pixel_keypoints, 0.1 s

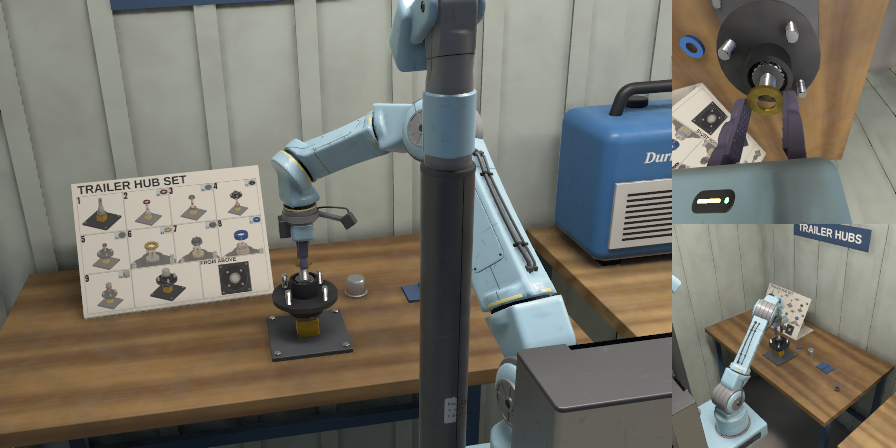R -63 72 1396, 4 92 39, 15 38 -91, 34. Base. Camera 791, -4 -92 -39

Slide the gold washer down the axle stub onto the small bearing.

R464475504467557492469564515 B500500500
